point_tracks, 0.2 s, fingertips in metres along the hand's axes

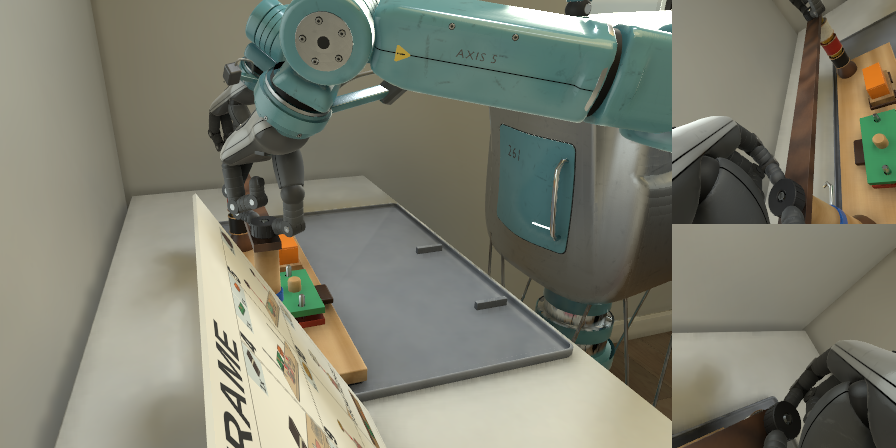R -168 -108 806, 0 93 37, -74 -25 63, 13, tips 17 27 106, 17 66 108, 7 45 63. L -73 9 500, 1 93 36, 79 22 -58, 13, tips 17 -27 107, 18 -66 108, 6 -44 63. Base. Camera 384, -1 -93 -37
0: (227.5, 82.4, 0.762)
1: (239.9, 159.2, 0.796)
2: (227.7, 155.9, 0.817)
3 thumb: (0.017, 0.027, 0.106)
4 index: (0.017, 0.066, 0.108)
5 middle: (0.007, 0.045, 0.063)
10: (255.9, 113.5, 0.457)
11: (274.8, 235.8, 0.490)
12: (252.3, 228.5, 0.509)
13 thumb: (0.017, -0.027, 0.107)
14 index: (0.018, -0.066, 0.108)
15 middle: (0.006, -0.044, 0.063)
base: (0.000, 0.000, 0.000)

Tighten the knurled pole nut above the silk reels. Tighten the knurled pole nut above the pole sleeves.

0: (226.9, 82.4, 0.762)
1: (241.9, 158.6, 0.799)
2: (224.9, 156.5, 0.813)
3 thumb: (0.017, 0.026, 0.106)
4 index: (0.017, 0.067, 0.108)
10: (255.4, 113.3, 0.456)
11: (278.0, 234.2, 0.494)
12: (249.0, 229.9, 0.505)
13 thumb: (0.018, -0.026, 0.107)
14 index: (0.018, -0.067, 0.108)
